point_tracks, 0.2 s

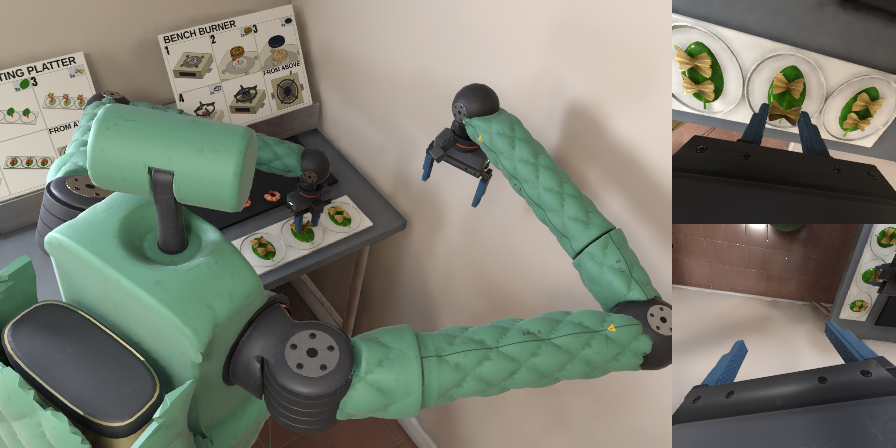R 243 -77 1441, -10 69 71, -81 -47 34, 110. L -79 2 1824, -11 69 71, 82 -35 46, 41. Base. Camera 1365, 10 -69 -71
0: (463.5, 142.0, 1.355)
1: (477.4, 200.5, 1.418)
2: (423.7, 172.6, 1.463)
10: (309.0, 191.3, 1.739)
11: (315.0, 219.8, 1.838)
12: (295.9, 227.9, 1.810)
base: (0.000, 0.000, 0.000)

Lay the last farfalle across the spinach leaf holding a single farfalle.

0: (463.6, 142.1, 1.355)
1: (477.5, 200.5, 1.418)
2: (423.8, 172.6, 1.463)
10: (308.8, 195.0, 1.748)
11: (314.0, 223.5, 1.846)
12: (296.5, 230.9, 1.820)
